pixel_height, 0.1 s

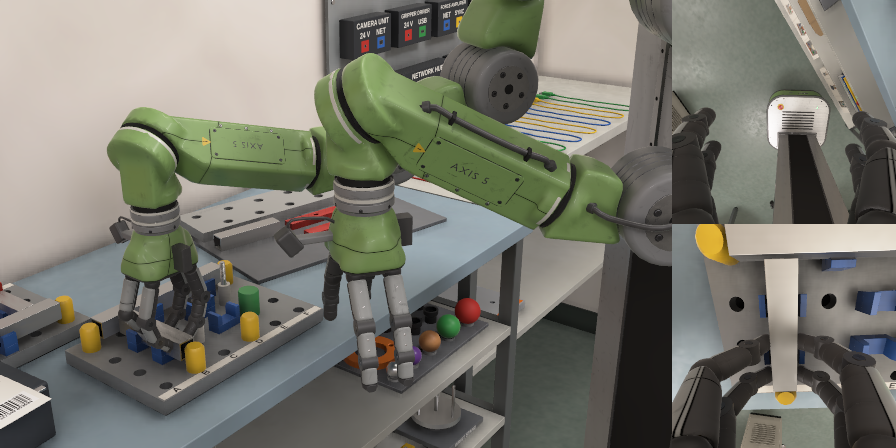R -228 548 983, 0 100 0, 63 0 78, 18, tips 18 -17 146, 18 17 146, -18 17 146, -18 -17 145. L 22 452 792, 0 100 0, -26 0 96, 126, tips 18 74 147, 18 -74 147, -18 -74 147, -18 74 147. Base. Camera 606, -1 38 93, 100 2 0

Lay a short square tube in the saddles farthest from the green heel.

R167332058500500500499t500499500i500501501m500501501r500499501 L364338154 B500500500
